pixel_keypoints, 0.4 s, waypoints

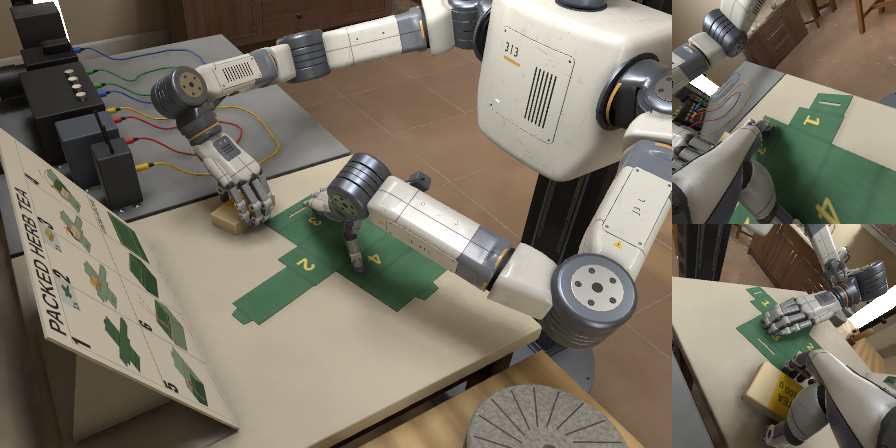R -164 -34 1059, -1 78 63, 83 36 -43, 77, tips 15 0 124, 21 93 126, 4 93 125, -12 94 122, -28 91 108. L 13 30 1019, -2 77 64, 29 62 -73, 96, tips 15 37 106, 21 -130 107, 4 -130 108, -13 -131 105, -31 -124 85. Base. Camera 1462, 1 -78 -63

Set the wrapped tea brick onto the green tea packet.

R401386500392461496424482505t500513500i500490500m500491500r500486500l500491501 L508446506517563503497500504t498496503i500500500m499506503r500500500l500500499
